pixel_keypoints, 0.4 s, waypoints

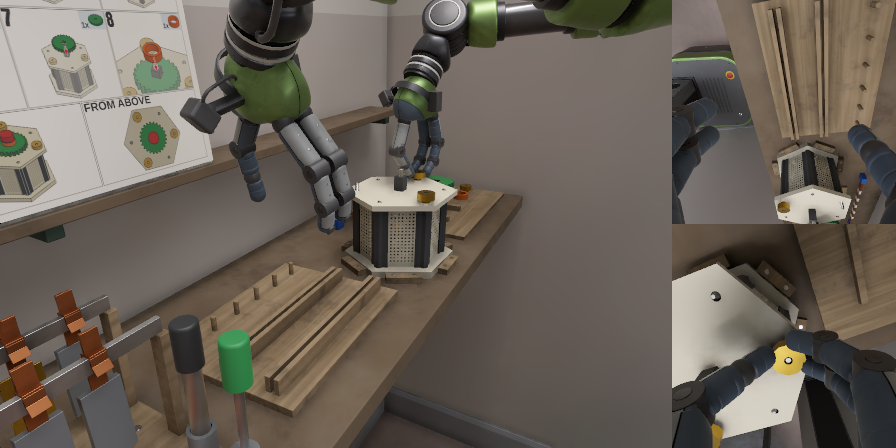R 137 -96 814, 4 92 38, 74 -28 61, 12, tips 0 -15 143, 12 10 144, -12 19 146. L -45 -25 474, 17 85 50, -72 -23 65, 99, tips 0 59 146, 12 -58 147, -12 -57 147. Base. Camera 351, -3 -93 -36

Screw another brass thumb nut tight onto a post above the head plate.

R582311494575421489584413501t500497500i500503501m500503501 L426283499418445502499481496t500500500i500500500m500500500 B500500500
